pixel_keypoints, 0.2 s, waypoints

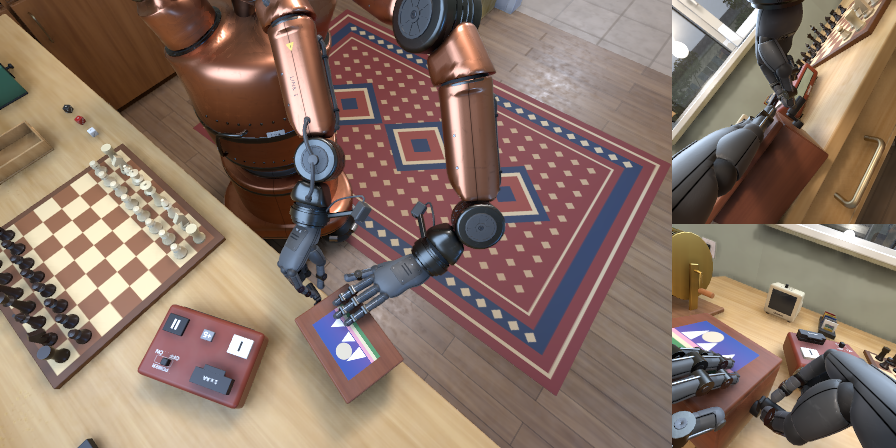R -37 110 600, 30 78 55, -73 56 -39, 2, tips 13 28 103, 14 48 105, 5 38 53, -8 35 48. L 66 126 624, -27 59 76, 83 -26 50, 22, tips 47 -87 62, 23 -117 84, 4 -126 88, -14 -118 85. Camera 1411, -2 -46 -89

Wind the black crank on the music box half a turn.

R452516494485587496473603493t499499501i499504500m500499503r500498505 L557562523540603520528613534t500500500i500506506m500519515r500506505
